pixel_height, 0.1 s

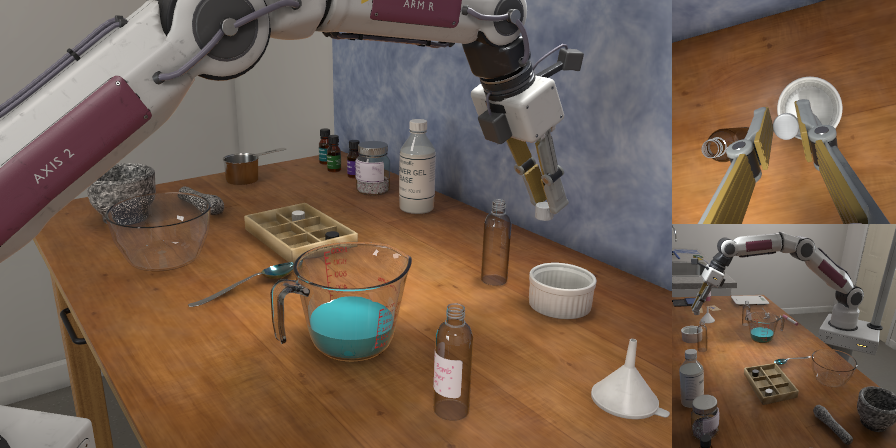R 283 323 919, 40 89 22, 48 1 -88, 23. Camera 485, -1 36 93, 100 2 0

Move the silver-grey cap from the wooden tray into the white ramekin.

R564231114498503502495
